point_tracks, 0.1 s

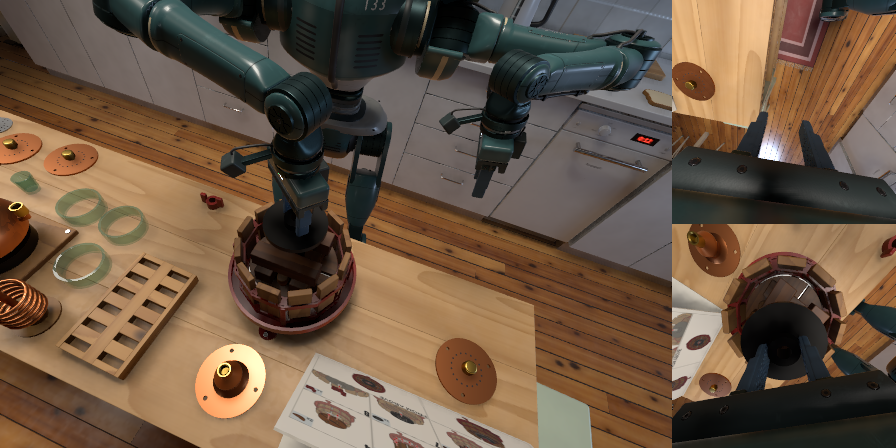R -68 -10 525, -12 60 79, -48 -73 48, 40. L 284 -82 618, 8 65 76, 34 -73 59, 42. Base. Camera 653, 11 -59 -80
0: (296.2, 163.4, 0.430)
1: (302.5, 230.0, 0.511)
2: (287.4, 204.3, 0.540)
10: (498.2, 128.6, 0.527)
11: (479.8, 171.7, 0.636)
12: (477.6, 192.4, 0.599)
base: (0.000, 0.000, 0.000)

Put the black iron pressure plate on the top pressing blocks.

0: (295.9, 165.2, 0.433)
1: (297.2, 222.6, 0.523)
2: (292.1, 213.9, 0.533)
10: (497.9, 128.2, 0.527)
11: (479.6, 171.4, 0.636)
12: (477.3, 192.0, 0.599)
